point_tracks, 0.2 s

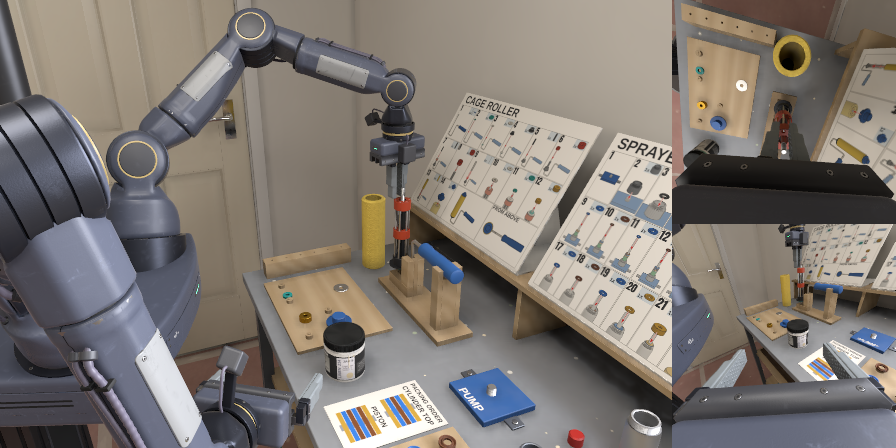R -84 207 703, 25 -15 96, 97 7 -24, 110. L 133 -72 1140, 3 91 42, 87 -23 43, 12. Base. Camera 1424, -3 -92 -40
0: (234.1, 421.9, 0.588)
1: (228.2, 369.7, 0.719)
2: (318.7, 383.5, 0.688)
10: (396.7, 136.6, 1.089)
11: (401.6, 188.7, 1.146)
12: (389.4, 191.7, 1.133)
base: (0.000, 0.000, 0.000)

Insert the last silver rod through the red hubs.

0: (233.9, 422.0, 0.588)
1: (228.1, 369.8, 0.719)
2: (318.6, 383.6, 0.688)
10: (396.7, 135.9, 1.088)
11: (401.6, 188.1, 1.145)
12: (389.4, 191.1, 1.131)
